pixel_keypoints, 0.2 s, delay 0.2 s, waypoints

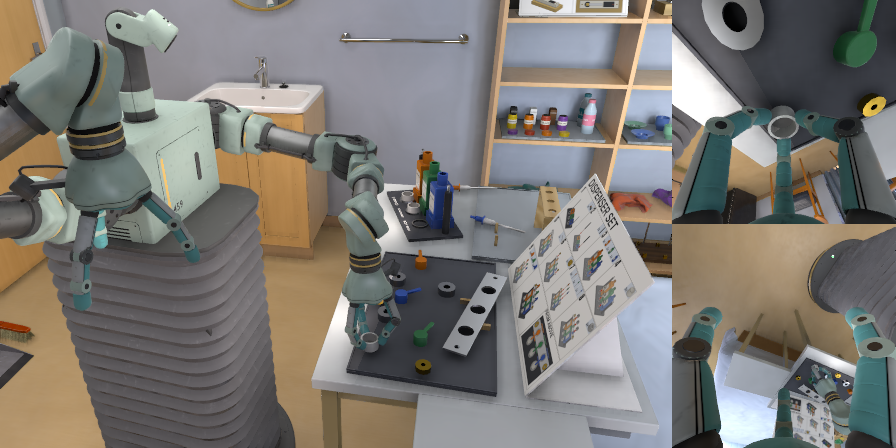R -267 48 695, 2 88 47, 29 -46 84, 142, tips 0 -82 147, 71 41 147, -71 41 147. L 67 223 1075, 7 95 31, 97 0 -23, 31, tips 0 23 146, 22 -12 146, -20 -12 146. Base. Camera 1537, -2 -88 -47

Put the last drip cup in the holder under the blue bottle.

R270424501248608501326510501t500500500 L528562494541645499523645493t500492497i490505496m510506495
